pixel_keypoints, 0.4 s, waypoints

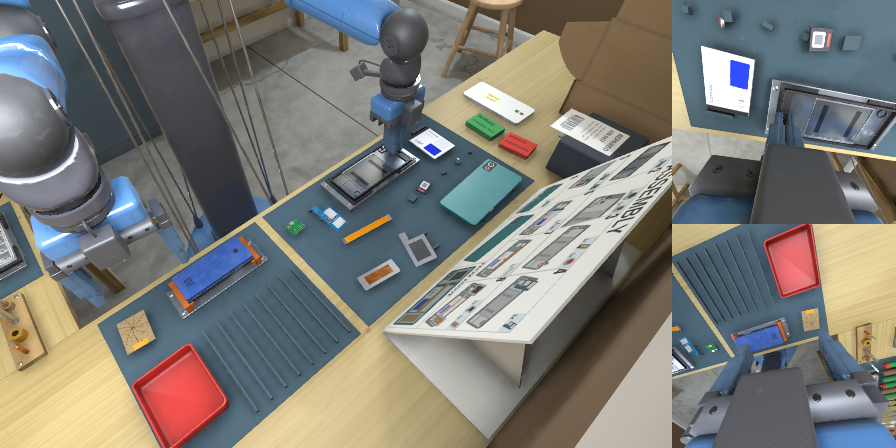R -241 57 484, 4 60 80, -84 46 -30, 94. L 117 -161 799, 5 60 80, -75 55 -36, 6. Base. Camera 581, -4 -60 -80

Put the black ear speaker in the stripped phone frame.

R249476501 L561303501550385499562374502 B500500500
